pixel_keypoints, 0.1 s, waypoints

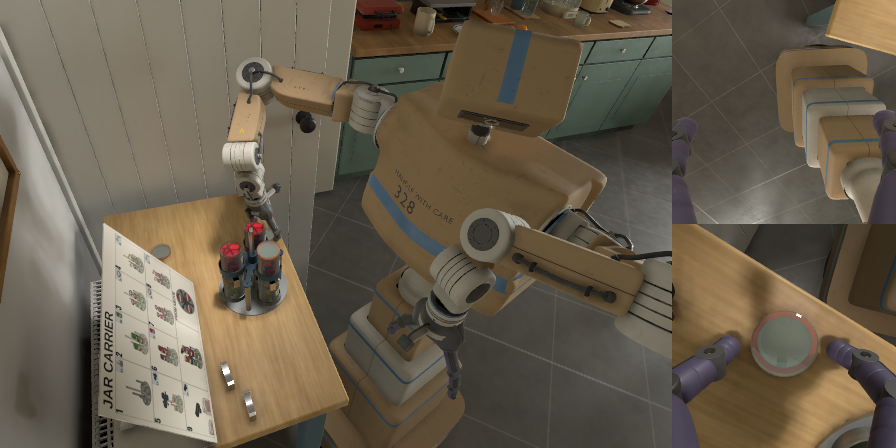R -209 20 1274, 4 59 81, 76 51 -40, 64, tips 0 -41 146, 0 40 146. L 150 237 756, -10 71 70, -62 -59 52, 126, tips 0 75 146, 0 -74 147. Base. Camera 955, 10 -71 -70

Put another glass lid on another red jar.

R422476508418501509440525506t500500500i500501500 L602644499555655499615748501
